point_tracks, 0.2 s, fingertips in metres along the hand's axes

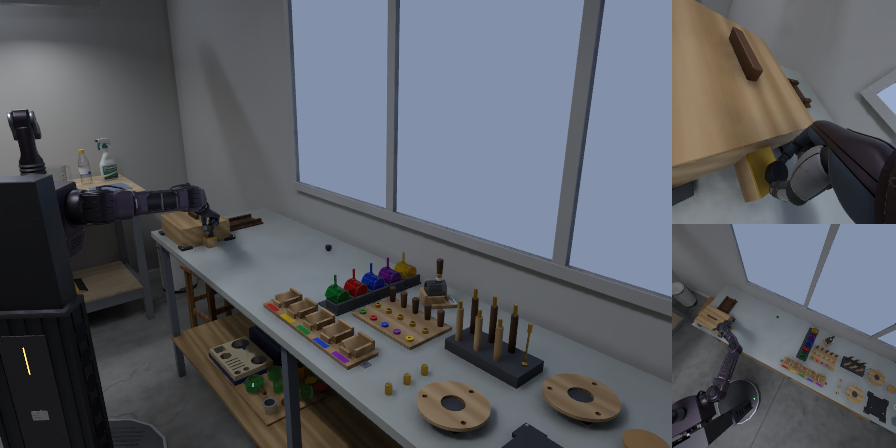R -542 30 2084, 2 95 30, 37 -29 88, 13, tips 8 21 104, 13 54 105, 5 38 53, -9 36 47, -18 35 43. Base. Camera 732, -2 -95 -31
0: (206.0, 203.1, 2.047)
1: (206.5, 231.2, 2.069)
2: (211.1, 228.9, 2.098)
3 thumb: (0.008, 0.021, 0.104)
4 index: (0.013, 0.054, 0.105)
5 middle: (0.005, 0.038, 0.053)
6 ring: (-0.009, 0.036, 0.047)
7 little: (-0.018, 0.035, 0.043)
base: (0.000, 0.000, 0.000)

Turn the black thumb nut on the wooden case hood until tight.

0: (206.0, 203.1, 2.047)
1: (207.4, 230.8, 2.075)
2: (210.2, 229.4, 2.092)
3 thumb: (0.010, 0.024, 0.104)
4 index: (0.013, 0.052, 0.105)
6 ring: (-0.009, 0.035, 0.047)
